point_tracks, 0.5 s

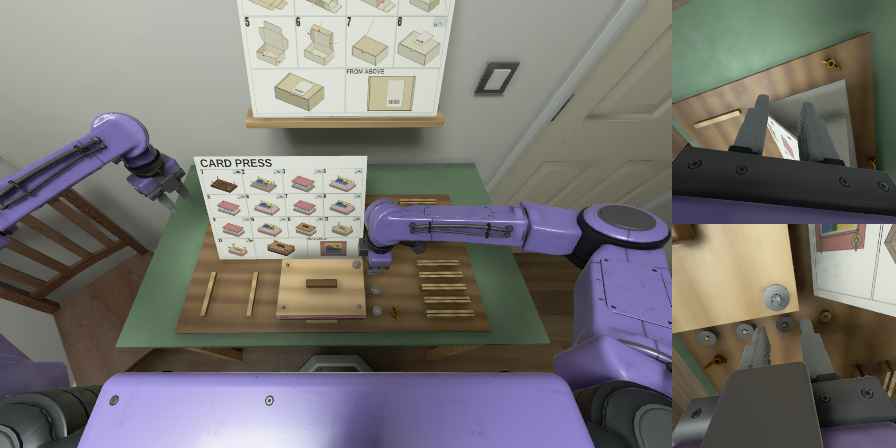R 98 107 684, -2 54 84, 0 -84 54, 35. L -403 -55 656, 0 54 84, 50 -73 47, 34. Base. Head 0 57. Camera 703, 0 -54 -84
0: (378.8, 241.5, 0.582)
1: (372.4, 272.4, 0.669)
2: (370.7, 253.5, 0.698)
10: (150.1, 168.0, 0.555)
11: (186.6, 194.6, 0.668)
12: (170.3, 208.9, 0.643)
base: (0.000, 0.000, 0.000)
head: (0.001, 1.000)

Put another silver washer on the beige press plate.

0: (379.3, 250.0, 0.618)
1: (373.9, 278.3, 0.704)
2: (372.2, 260.0, 0.734)
10: (150.1, 168.1, 0.555)
11: (186.6, 194.6, 0.669)
12: (170.3, 209.0, 0.644)
